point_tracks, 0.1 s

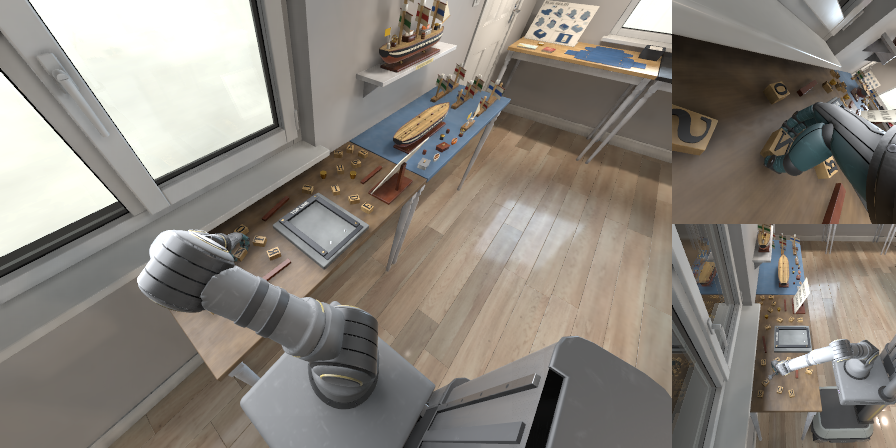R -312 94 818, 0 65 76, 34 -71 61, 33, tips 13 17 104, 17 62 105, 3 62 105. Base. Head -48 50. Camera 699, 0 -65 -76
0: (226.0, 228.5, 0.727)
1: (233.4, 258.6, 0.802)
2: (242.8, 245.8, 0.834)
3: (0.013, 0.017, 0.104)
4: (0.017, 0.062, 0.105)
5: (0.003, 0.062, 0.105)
base: (0.000, 0.000, 0.000)
head: (-0.843, 0.865)

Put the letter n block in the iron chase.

0: (225.4, 227.2, 0.723)
1: (234.2, 255.7, 0.803)
2: (241.0, 246.5, 0.826)
3: (0.014, 0.029, 0.102)
4: (0.017, 0.053, 0.104)
5: (0.004, 0.058, 0.104)
head: (-0.842, 0.864)
